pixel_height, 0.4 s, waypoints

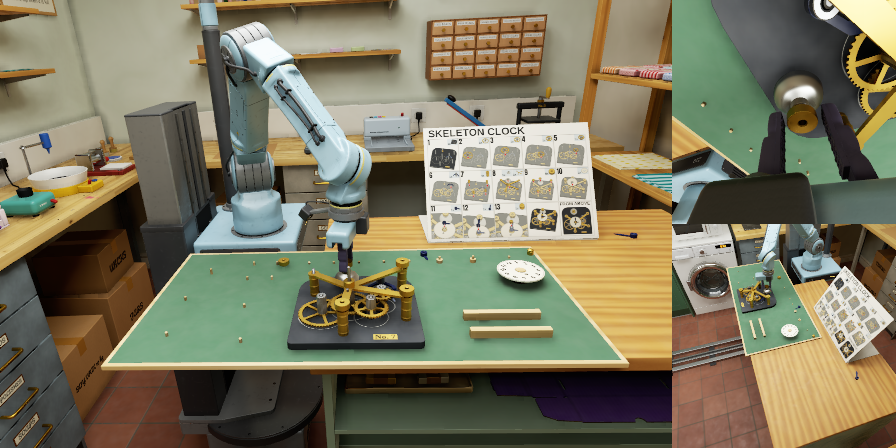R 5 401 802, 0 100 0, -25 0 -97, 32. Base. Camera 482, -2 38 93, 100 5 0

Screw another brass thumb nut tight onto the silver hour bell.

R340257081500400499500 B500500500
